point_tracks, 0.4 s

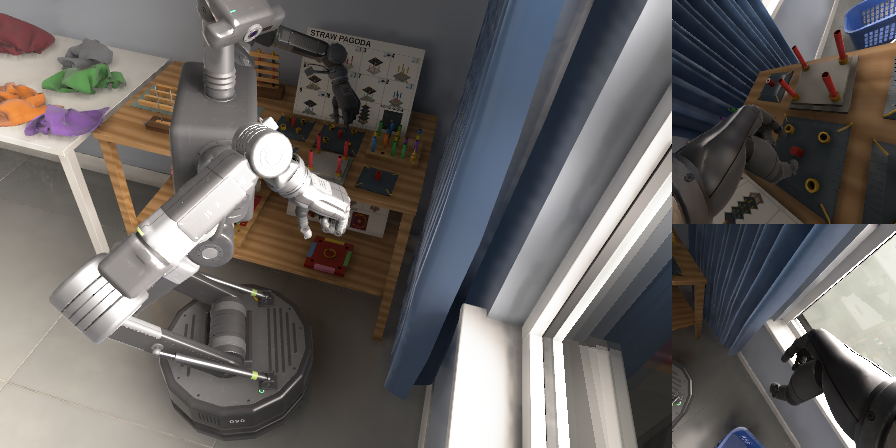R -24 11 884, -8 71 70, 98 -9 20, 23, tips 15 20 125, 15 73 125, 7 44 74, -10 40 66, -22 39 59. L 17 -338 1677, -8 71 70, -50 -64 59, 25, tips 15 -19 124, 15 -75 125, 6 -43 74, -10 -40 66, -22 -40 59. Base. Camera 1757, 8 -71 -70
0: (325.8, 177.0, 0.801)
1: (309.6, 230.3, 0.880)
2: (333.3, 228.0, 0.889)
3: (0.015, 0.020, 0.125)
4: (0.015, 0.073, 0.125)
5: (0.007, 0.044, 0.074)
6: (-0.010, 0.040, 0.066)
7: (-0.022, 0.039, 0.059)
10: (343.3, 91.8, 1.593)
11: (336.7, 120.0, 1.690)
12: (343.4, 126.9, 1.663)
13: (0.015, -0.019, 0.124)
14: (0.015, -0.075, 0.125)
15: (0.006, -0.043, 0.074)
16: (-0.010, -0.040, 0.066)
17: (-0.022, -0.040, 0.059)
base: (0.000, 0.000, 0.000)

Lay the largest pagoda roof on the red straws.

0: (326.0, 177.0, 0.801)
1: (309.7, 230.2, 0.880)
2: (333.5, 227.9, 0.889)
4: (0.015, 0.074, 0.125)
7: (-0.021, 0.039, 0.059)
10: (342.8, 99.8, 1.613)
11: (337.1, 128.0, 1.708)
12: (342.3, 133.4, 1.687)
13: (0.015, -0.025, 0.124)
14: (0.015, -0.066, 0.126)
15: (0.006, -0.044, 0.074)
16: (-0.010, -0.040, 0.065)
17: (-0.021, -0.040, 0.058)
